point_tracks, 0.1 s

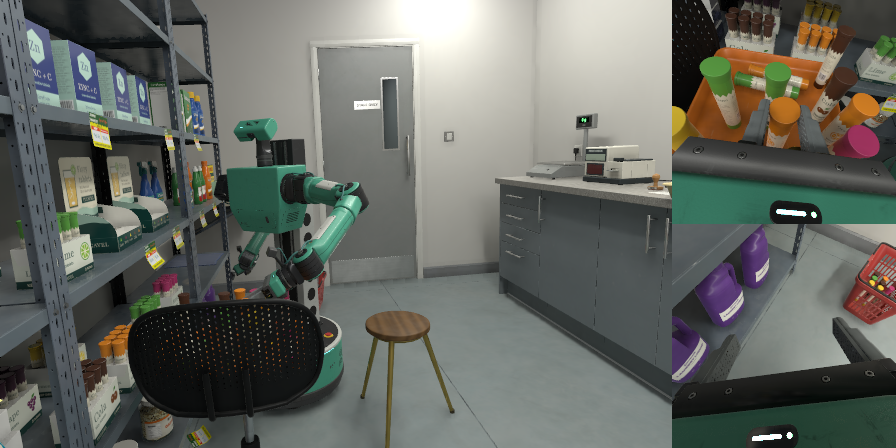R -522 270 2373, -31 45 84, 75 -42 51, 110. L -256 223 1216, -85 52 0, -10 -15 98, 33. Base. Camera 1170, -5 -98 -17
0: (243.9, 263.8, 2.272)
1: (230.7, 277.4, 2.340)
2: (250.9, 266.2, 2.406)
10: (280.9, 279.4, 1.217)
11: (245.9, 298.4, 1.242)
12: (243.9, 304.7, 1.190)
base: (0.000, 0.000, 0.000)

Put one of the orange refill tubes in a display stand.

10: (280.5, 275.6, 1.215)
11: (245.4, 294.9, 1.239)
12: (243.5, 300.6, 1.190)
